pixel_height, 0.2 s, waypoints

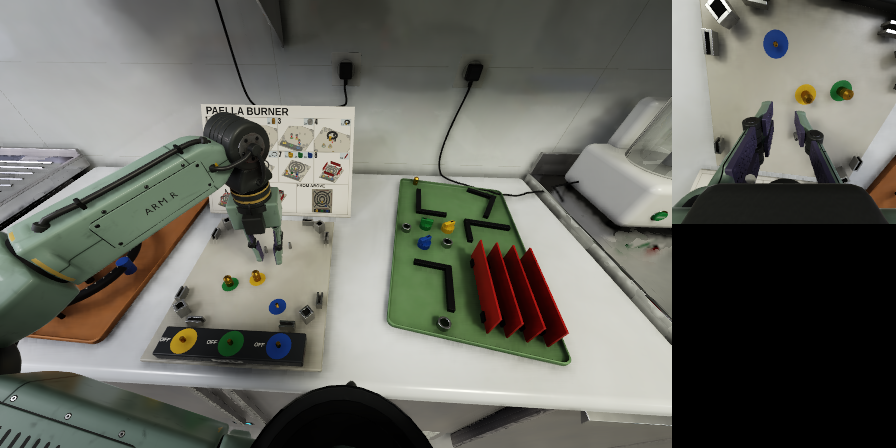R -143 403 345, 0 100 0, -99 0 -12, 28. Base. Head 3 43. Camera 488, 0 68 73, 100 0 0

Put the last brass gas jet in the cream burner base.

R268251085500500500500 B515465499 E501500
